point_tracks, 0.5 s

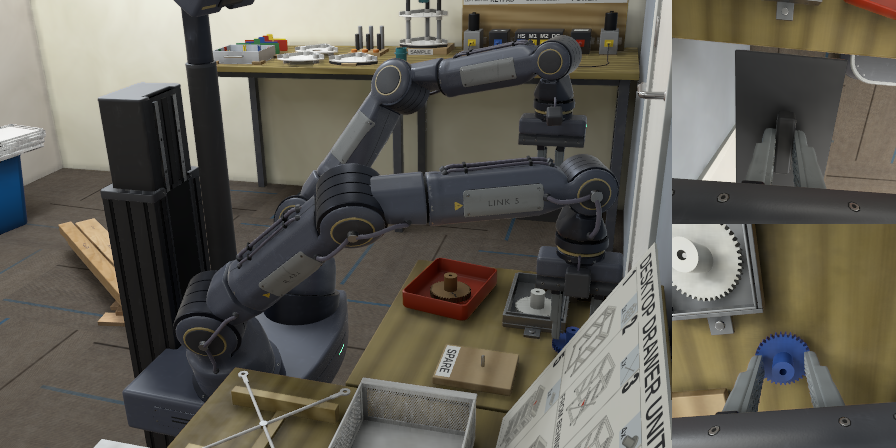R 343 154 1054, 5 92 38, 94 8 -34, 38. L 388 -77 1335, 5 92 38, -94 -9 33, 15. Base. Camera 598, -5 -92 -38
0: (579.3, 254.4, 1.008)
1: (552.4, 327.5, 1.064)
2: (594.5, 332.8, 1.044)
10: (552.2, 116.1, 1.289)
11: (538.2, 179.9, 1.340)
12: (558.1, 181.2, 1.329)
base: (0.000, 0.000, 0.000)

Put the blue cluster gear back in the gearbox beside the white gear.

0: (578.8, 257.2, 1.010)
1: (565.5, 331.8, 1.059)
2: (580.0, 333.6, 1.052)
10: (552.2, 115.9, 1.289)
11: (542.3, 180.0, 1.338)
12: (553.9, 180.8, 1.331)
